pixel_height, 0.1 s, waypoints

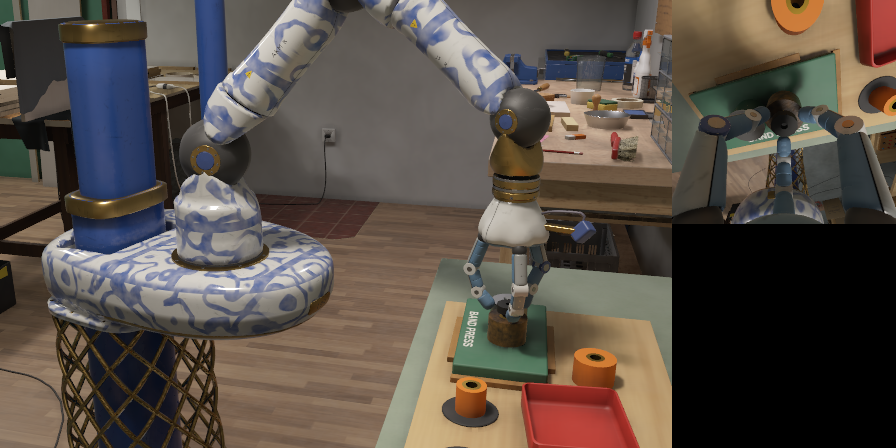R 233 411 926, 1 100 -1, -87 1 -50, 38, tips 0 -27 146, 23 14 147, -24 14 147. Base. Camera 502, 0 31 95, 100 0 0

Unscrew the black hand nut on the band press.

R507302091501570500489t500504500i494496500m504498500 B500500500
